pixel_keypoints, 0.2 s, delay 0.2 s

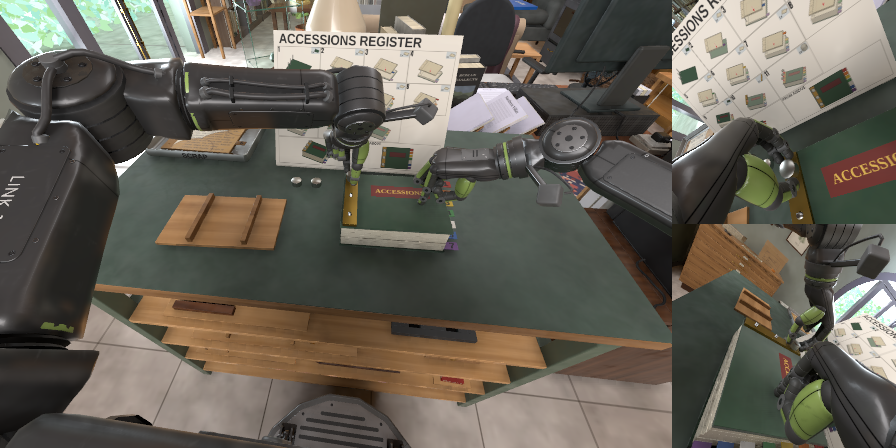R 172 -48 522, -34 53 78, -88 -46 -7, 0, tips 21 44 80, 17 48 125, 6 44 75, -10 40 66, -20 34 61. L 35 -106 557, 1 66 75, 9 75 -66, 25, tips 15 -27 124, 24 -65 125, 6 -68 126, -10 -43 56, -22 -42 51. Base. Head 7 49. Camera 431, 0 -66 -75

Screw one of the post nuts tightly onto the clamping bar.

R627404518589473514581466515t500500500i500500500m500499499r500500500l500500500 L520340504527428513506415494t500500500i500498501m500500500r500501502l501501501 B500500500
